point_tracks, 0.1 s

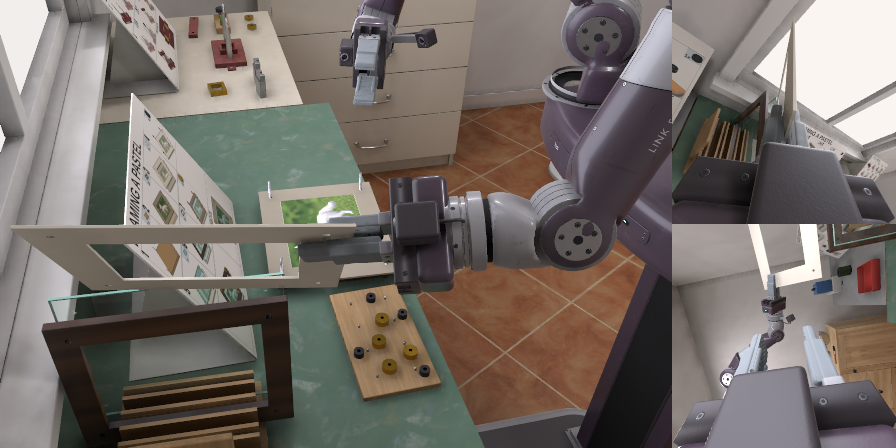R 41 -203 927, -12 61 -78, -1 79 62, 44. L -20 17 591, -98 8 15, -3 -95 31, 7. Base. Camera 792, 1 -79 -62
0: (370.1, 46.6, 1.021)
1: (364.8, 59.2, 0.907)
2: (363.1, 100.7, 0.947)
10: (446.1, 232.3, 0.573)
11: (312.2, 227.9, 0.595)
12: (312.7, 256.5, 0.587)
base: (0.000, 0.000, 0.000)

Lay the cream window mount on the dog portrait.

0: (369.8, 46.8, 1.021)
1: (364.2, 59.4, 0.908)
2: (362.5, 100.8, 0.947)
10: (452.8, 228.3, 0.580)
11: (323.0, 219.7, 0.611)
12: (322.5, 241.2, 0.607)
